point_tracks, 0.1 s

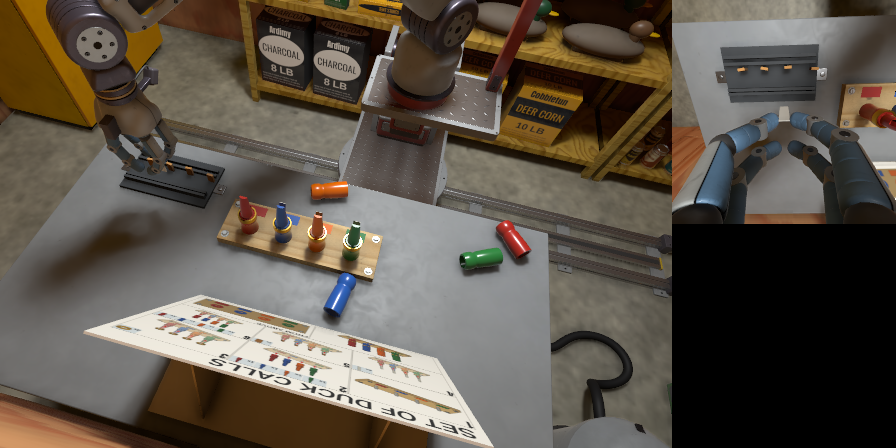R -334 -116 732, -7 53 85, 96 25 -8, 11, tips 18 -13 147, 18 14 147, -18 12 146, -18 -11 146. Camera 1583, 6 -53 -85
0: (124.3, 106.9, 0.631)
1: (140.8, 156.1, 0.734)
2: (156.9, 160.3, 0.731)
3: (0.018, -0.013, 0.147)
4: (0.018, 0.014, 0.147)
5: (-0.018, 0.012, 0.146)
6: (-0.018, -0.011, 0.146)

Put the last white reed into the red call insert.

0: (157.4, 111.9, 0.619)
1: (169.0, 163.7, 0.719)
2: (184.6, 167.5, 0.717)
3: (0.018, -0.012, 0.146)
4: (0.018, 0.013, 0.147)
5: (-0.018, 0.011, 0.146)
